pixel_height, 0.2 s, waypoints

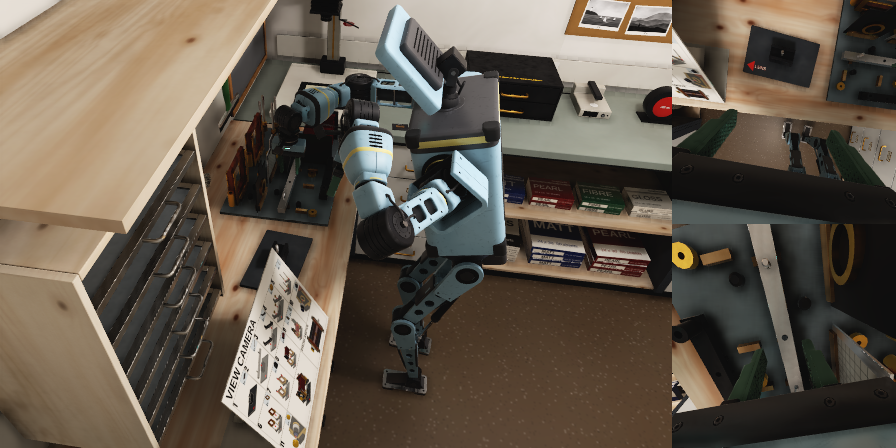R -130 1075 1446, -1 100 1, -99 -1 12, 45. L 29 822 1071, -25 97 6, 22 0 97, 110. Base. Camera 1175, 2 68 73, 100 -3 0

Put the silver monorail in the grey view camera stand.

R288173078500500500500 L336177353
